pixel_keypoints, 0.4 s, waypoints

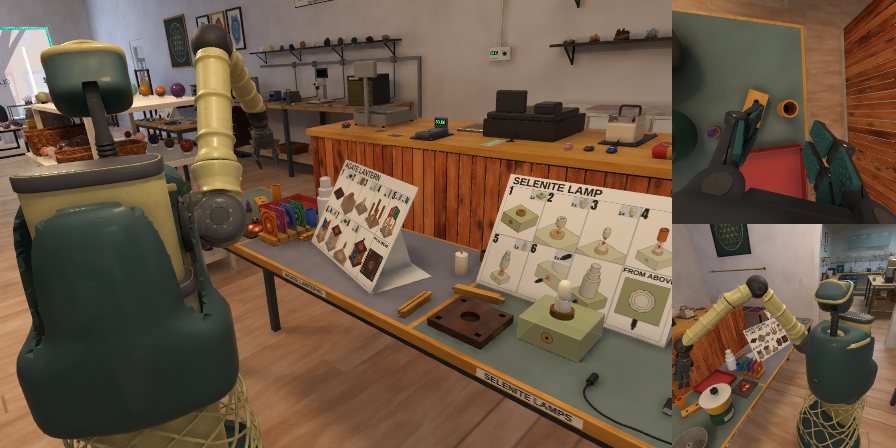R -293 -268 1920, 7 74 67, 90 -34 28, 62. Base. Camera 593, -7 -93 -35

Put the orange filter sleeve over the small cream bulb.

R433401539429436545447435531 B500500500
